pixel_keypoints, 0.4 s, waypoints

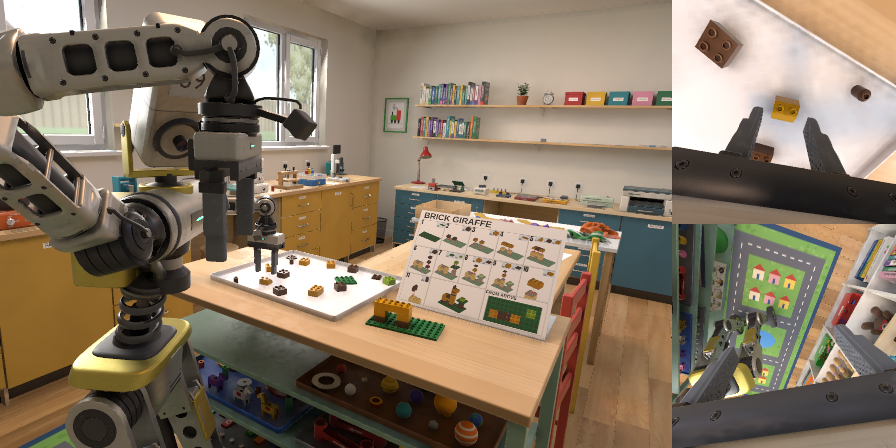R -123 15 532, -4 98 21, -5 21 -98, 110. L -227 146 1460, -3 98 21, -93 -11 36, 48. Base. Camera 514, 4 -98 -21

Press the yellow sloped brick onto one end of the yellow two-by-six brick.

R395363500 L430514501421565501439570501
